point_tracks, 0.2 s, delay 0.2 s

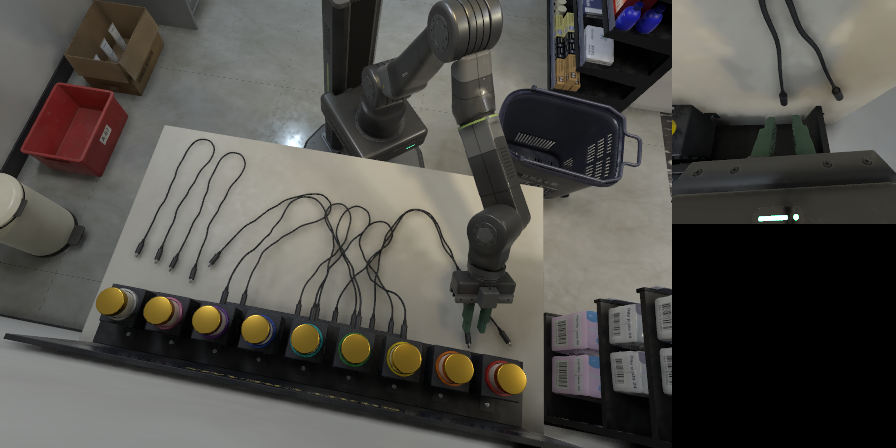R 287 212 806, -1 91 42, 100 1 1, 21. Base. Camera 882, 1 -35 -94
0: (482.9, 275.8, 0.756)
1: (463.3, 324.8, 0.806)
2: (482.8, 324.9, 0.806)
base: (0.000, 0.000, 0.000)

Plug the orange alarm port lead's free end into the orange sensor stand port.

0: (477.8, 285.1, 0.785)
1: (459.3, 331.9, 0.835)
2: (478.1, 332.0, 0.835)
